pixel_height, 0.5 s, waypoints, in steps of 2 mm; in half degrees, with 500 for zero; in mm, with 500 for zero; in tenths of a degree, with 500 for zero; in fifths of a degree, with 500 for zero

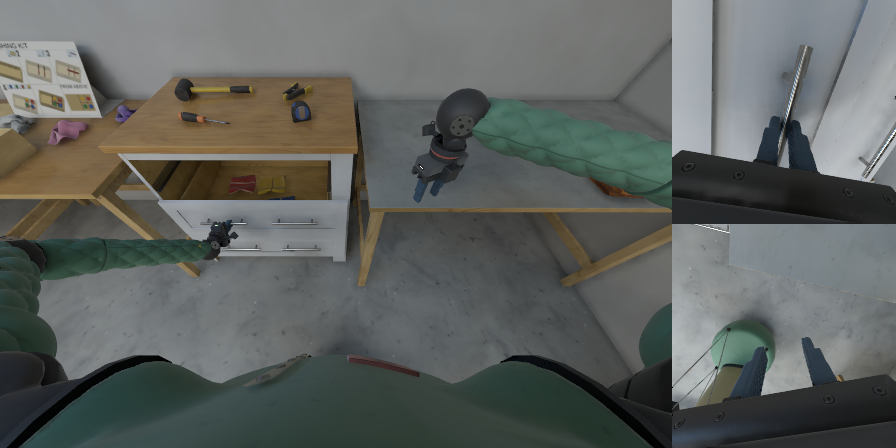R 238 423 417, 0 100 -1, 91 0 42, 44. L -523 881 663, 1 38 93, 0 93 -38, 12. Base. Head 0 53. Camera 1371, 0 80 60, 100 0 0

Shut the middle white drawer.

R425193474 L229222245500500500498 E500500
